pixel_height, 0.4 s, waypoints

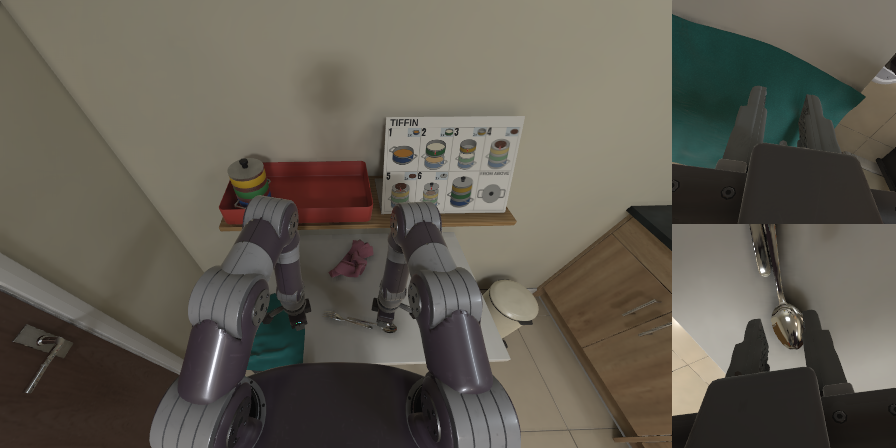R 164 884 342, 0 100 0, 24 0 97, 30. L -126 852 320, -1 100 -1, 32 -1 -95, 29. Base. Head 0 48. Camera 960, 0 74 67, 100 0 0

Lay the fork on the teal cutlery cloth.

L331312082500558500500 B500500500
